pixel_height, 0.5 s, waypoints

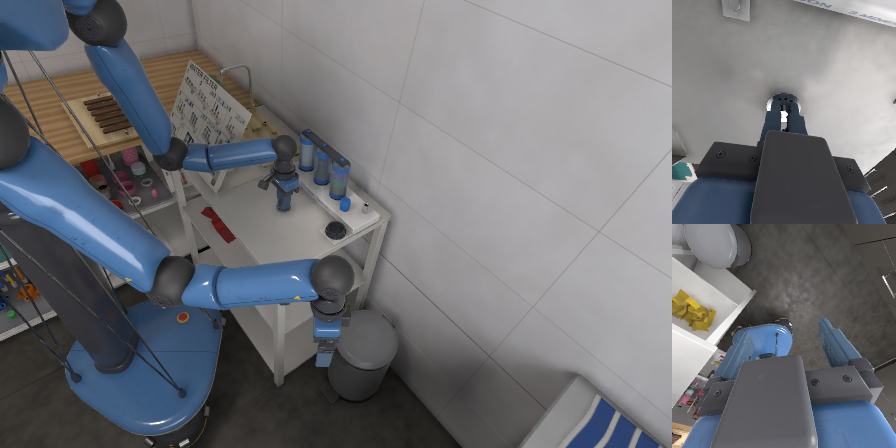R 53 774 400, 0 100 0, 4 0 -100, 94. L -78 911 950, 0 100 0, 63 0 -77, 13. Base. Camera 931, 8 72 69, 99 -11 0

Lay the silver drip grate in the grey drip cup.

R322337157 L283201027500501500487 B500500500
